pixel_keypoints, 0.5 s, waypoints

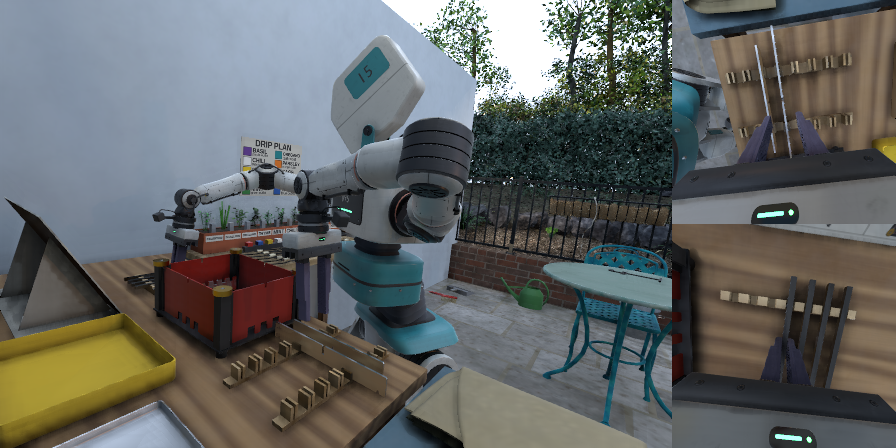R -513 175 1053, -17 99 4, -76 -15 63, 10. L -45 180 685, 0 100 8, -64 6 -76, 45. Base. Camera 387, 7 -99 -14

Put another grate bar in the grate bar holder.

R345525501344583496336578505 L477542500 B500500500
